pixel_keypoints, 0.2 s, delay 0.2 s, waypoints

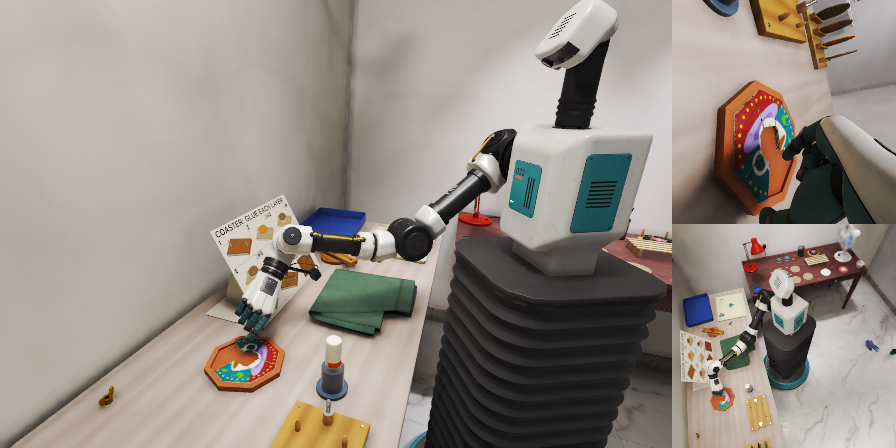R -207 254 862, -52 82 24, 8 33 -94, 36, tips 15 12 124, 15 82 125, 6 43 74, -10 40 66, -21 39 59. Base. Camera 588, 4 -94 -34

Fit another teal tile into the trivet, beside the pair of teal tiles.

R453553563435609553432624546t500499500i500501500m500501499r500500500l500500500 B500499500
